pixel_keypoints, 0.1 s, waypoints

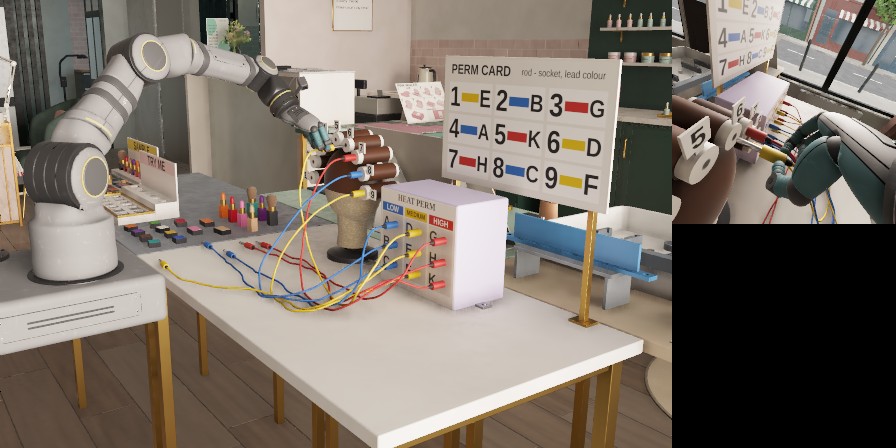R -24 -152 1518, 42 80 43, 47 22 -86, 3, tips 14 27 91, 15 48 92, 6 38 53. Base. Camera 486, 0 -97 -25

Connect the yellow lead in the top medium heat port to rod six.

R466318503489391501492392505t501507497i501494497m500500500 B500501500
